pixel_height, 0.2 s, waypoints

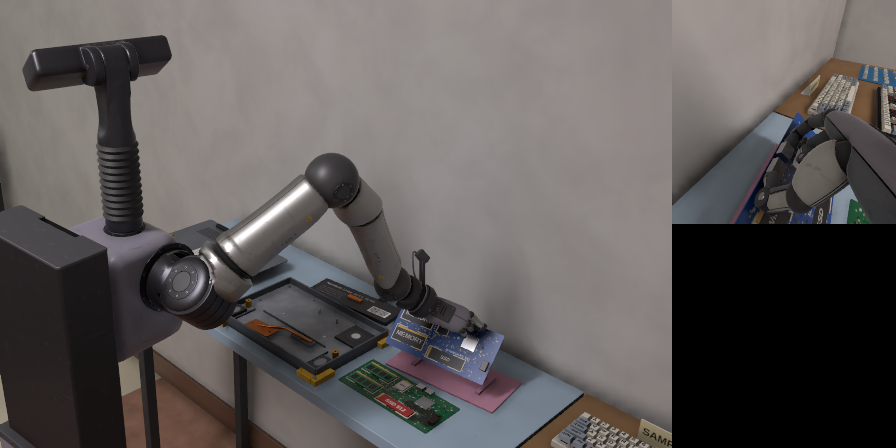R 285 875 1404, 44 71 55, 78 0 -62, 21, tips 14 16 91, 14 62 91, 5 38 53, -9 36 47. Base. Camera 991, 1 43 90, 100 -3 0

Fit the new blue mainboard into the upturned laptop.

R437311124500502500485t501513496i502487495m500500500r500500500 B500500500
